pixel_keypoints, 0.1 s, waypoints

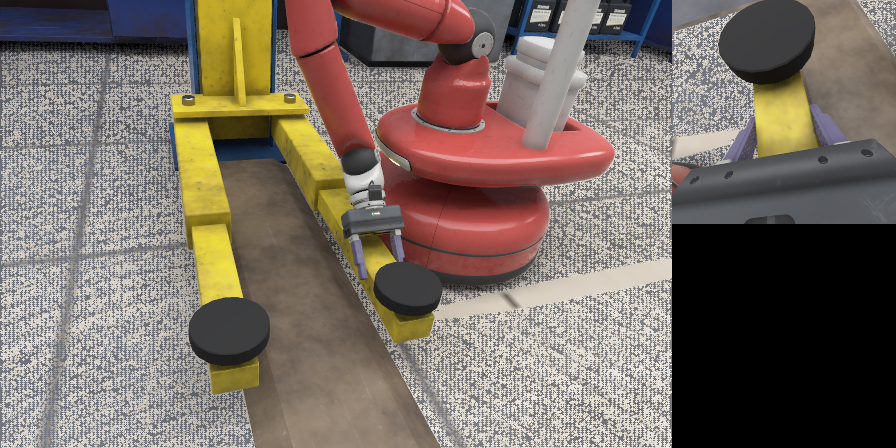R 87 89 912, 17 97 -19, -94 10 -32, 68. Camera 686, 9 -83 -55

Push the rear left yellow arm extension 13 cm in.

R520450559548531559512537564
